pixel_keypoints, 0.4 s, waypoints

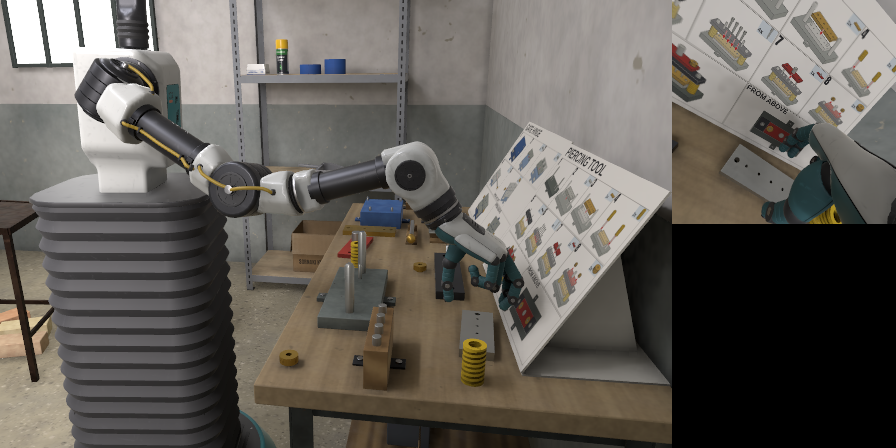R 217 112 813, 0 96 29, 97 7 -24, 67, tips 15 6 125, 24 88 126, 7 88 126, -10 40 66, -21 39 60. Base. Camera 411, -1 -96 -28

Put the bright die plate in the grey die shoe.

R641548519609650517665660517t500500500i500500500m500500500r500500500l500500500 B500500500
